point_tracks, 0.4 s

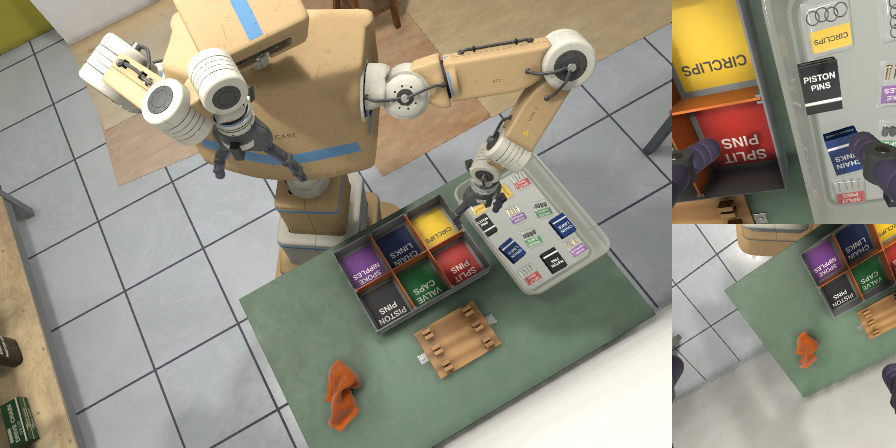R -132 -87 947, 12 45 88, 99 5 -16, 126, tips 0 -74 146, 0 74 147. L 357 -22 1375, 13 46 88, 94 -34 4, 85, tips 0 51 146, 0 -50 147. Base. Camera 1440, -13 -37 -92
0: (240.2, 131.6, 0.841)
1: (219.2, 171.6, 0.959)
2: (300.0, 174.4, 0.935)
3: (0.000, -0.074, 0.146)
4: (0.000, 0.074, 0.147)
10: (481.5, 190.0, 1.270)
11: (495.4, 207.4, 1.378)
12: (456.9, 221.3, 1.373)
13: (0.000, 0.051, 0.146)
14: (0.000, -0.050, 0.147)
base: (0.000, 0.000, 0.000)

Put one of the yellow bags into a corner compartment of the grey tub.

0: (240.1, 131.5, 0.841)
1: (219.1, 171.6, 0.959)
2: (299.9, 174.4, 0.935)
10: (513.2, 155.7, 1.286)
11: (522.6, 169.3, 1.399)
12: (487.8, 188.8, 1.391)
13: (0.000, 0.052, 0.146)
14: (0.000, -0.051, 0.147)
